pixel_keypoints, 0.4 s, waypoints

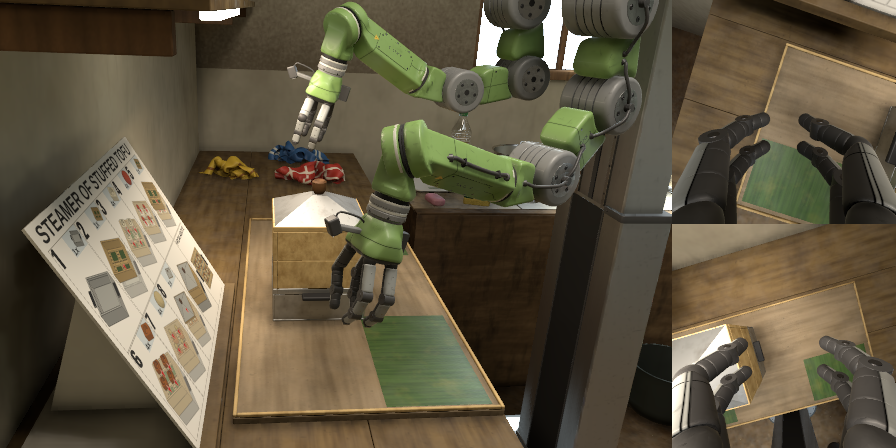R -61 -193 1338, -33 87 36, 14 -33 93, 79, tips 19 -48 147, 18 48 147, -18 48 146, -18 -48 147. L 25 129 908, -31 93 21, -39 -32 86, 31, tips 18 23 146, 18 -24 147, -18 -24 147, -18 24 147. Base. Camera 1369, 4 -94 -34

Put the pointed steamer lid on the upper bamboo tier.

done
